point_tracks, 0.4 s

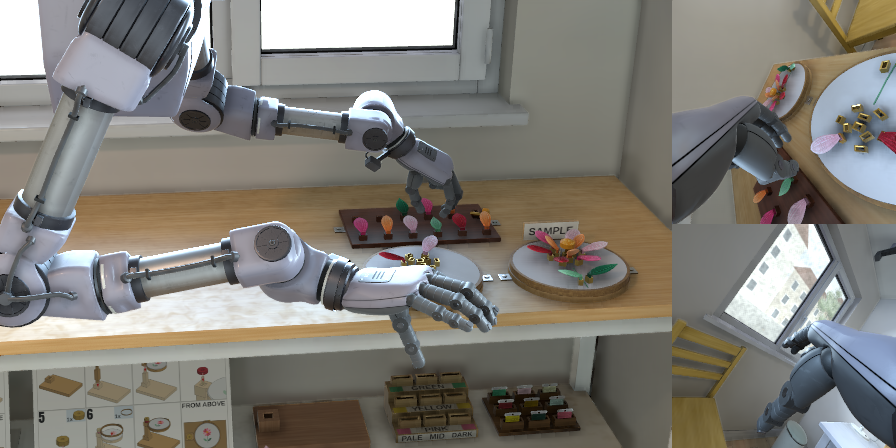R 141 137 1368, 66 74 12, 69 -53 -50, 96, tips 15 -12 123, 26 105 124, 5 106 125, -16 106 122, -40 102 103. L 182 -30 2107, 8 75 66, -97 -9 21, 28, tips 15 -25 125, 22 -68 125, 5 -68 125, -11 -40 66, -27 -37 60. Base. Camera 930, 2 -91 -41
0: (386.3, 263.0, 1.354)
1: (416.5, 357.8, 1.397)
2: (486.4, 311.8, 1.339)
3: (0.015, -0.012, 0.123)
4: (0.026, 0.105, 0.124)
5: (0.005, 0.106, 0.125)
6: (-0.016, 0.106, 0.122)
7: (-0.040, 0.102, 0.103)
10: (430.2, 156.5, 2.028)
11: (419.0, 205.8, 2.112)
12: (444.3, 208.0, 2.101)
13: (0.015, -0.025, 0.125)
14: (0.022, -0.068, 0.125)
15: (0.005, -0.068, 0.125)
16: (-0.011, -0.040, 0.066)
17: (-0.027, -0.037, 0.060)
base: (0.000, 0.000, 0.000)

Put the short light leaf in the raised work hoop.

0: (386.3, 262.7, 1.354)
1: (416.5, 357.6, 1.397)
2: (486.4, 311.6, 1.339)
10: (430.1, 156.7, 2.028)
11: (418.8, 206.0, 2.112)
12: (444.4, 208.1, 2.101)
base: (-0.010, 0.020, -0.047)
